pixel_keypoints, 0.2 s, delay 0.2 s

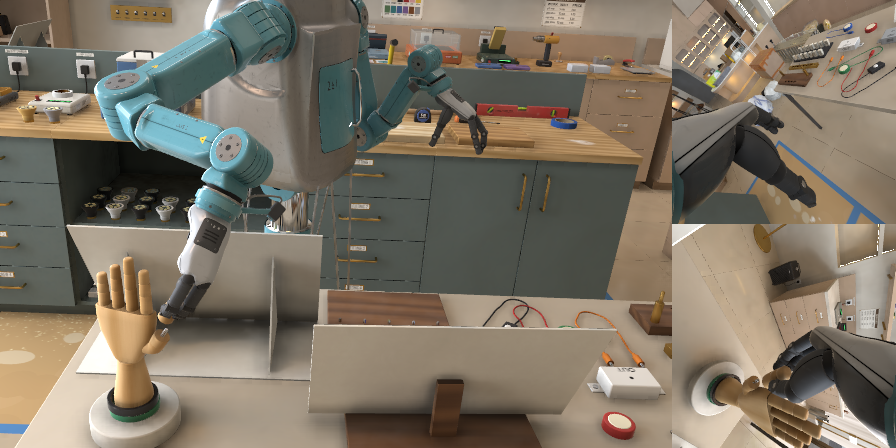R -223 110 857, -55 70 46, 1 56 -83, 13, tips 15 31 124, 23 59 125, 6 59 125. L 298 -195 1535, -5 92 39, -92 -19 33, 96, tips 15 12 123, 21 -106 124, 4 -106 125. Base. Camera 686, 5 -92 -39

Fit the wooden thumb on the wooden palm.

R379535506342616499338630511t502513496i498491497m500495497
